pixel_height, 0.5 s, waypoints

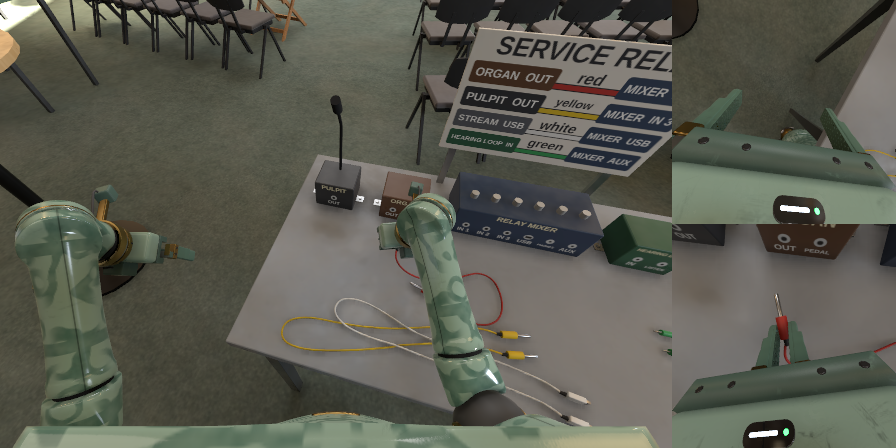R 140 546 370, -2 91 42, 100 -2 9, 14. L -354 485 299, 0 91 42, 100 1 -1, 110. Base. Head 0 52. Camera 617, 0 79 61, 100 0 0

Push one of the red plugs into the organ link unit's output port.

R384229052501541500486 L159254133 B500500500
